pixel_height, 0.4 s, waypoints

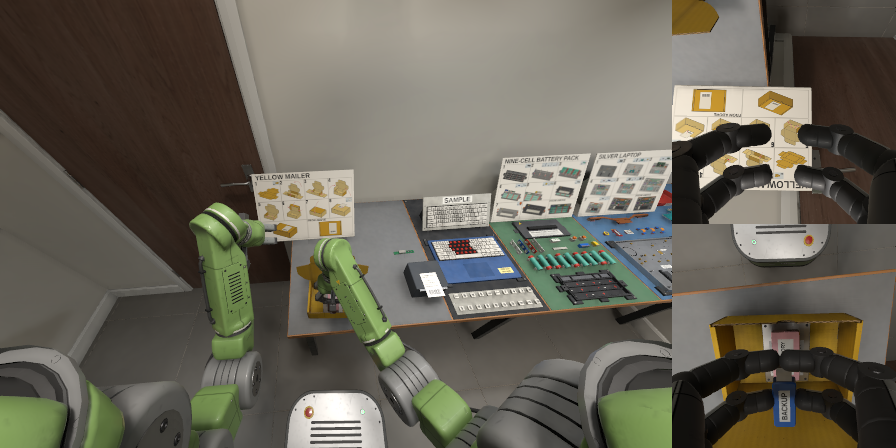R -7 709 304, 0 100 0, -100 0 -1, 0, tips 18 -10 128, 18 5 127, -18 15 130, -18 -15 130. L -232 528 416, -5 82 57, -100 0 -8, 19, tips 19 17 130, 18 -17 130, -18 -17 130, -18 17 130. Base. Camera 817, 0 75 66, 100 0 0

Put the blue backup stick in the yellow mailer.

R332303034500500500500t500500500i500500500m500494498r500505497 L257235288500500500499t500500500i500500500m500500500r500500500 B500500500
